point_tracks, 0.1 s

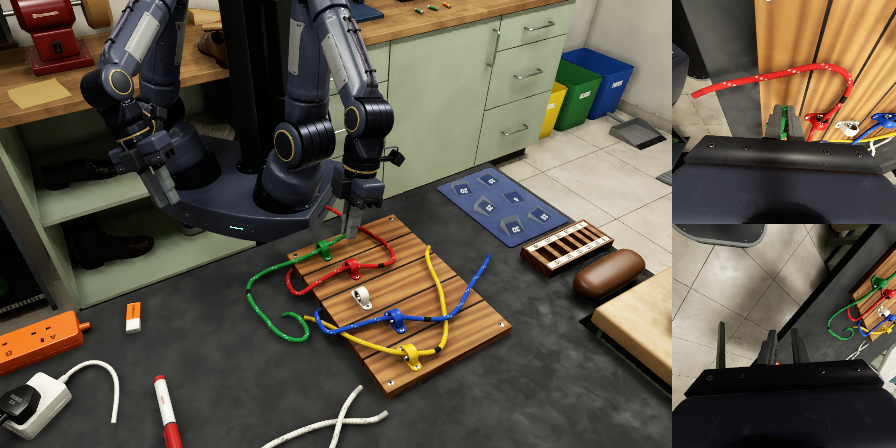R -325 -49 989, 34 86 38, 90 -19 -38, 20. L 26 13 1002, -14 89 43, 49 44 -75, 7. Camera 1558, -1 -77 -64
0: (135.4, 140.2, 0.943)
1: (158.2, 199.7, 0.996)
2: (174.2, 195.4, 0.981)
10: (358.2, 172.5, 0.950)
11: (351.7, 233.0, 0.992)
12: (344.7, 226.8, 1.012)

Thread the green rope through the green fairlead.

0: (135.6, 140.1, 0.943)
1: (158.3, 199.6, 0.996)
2: (174.3, 195.3, 0.981)
10: (371.8, 162.8, 0.961)
11: (370.2, 222.2, 1.008)
12: (364.8, 218.0, 1.023)
